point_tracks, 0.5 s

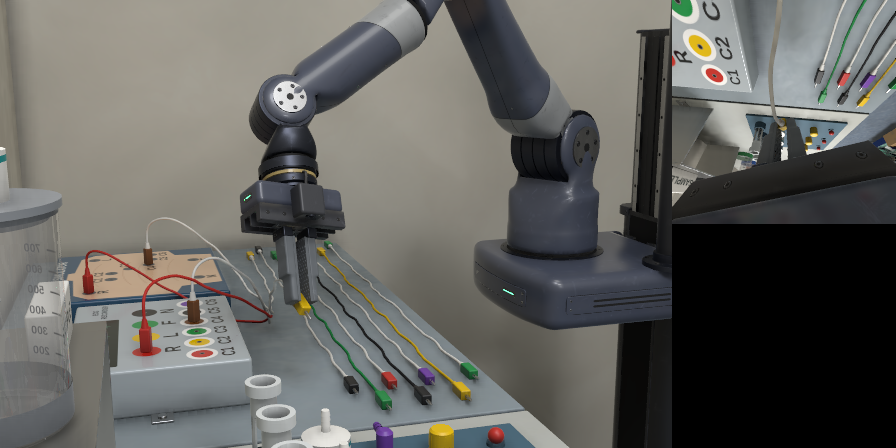R -39 76 914, 11 94 -32, 83 9 55, 11. Base. Camera 1237, -2 -98 -20
0: (289.5, 190.9, 0.953)
1: (287.5, 291.3, 0.906)
2: (311.4, 292.5, 0.923)
base: (0.000, 0.000, 0.000)

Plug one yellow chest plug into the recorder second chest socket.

0: (273.8, 122.2, 0.920)
1: (253.3, 228.5, 0.911)
2: (264.7, 229.9, 0.928)
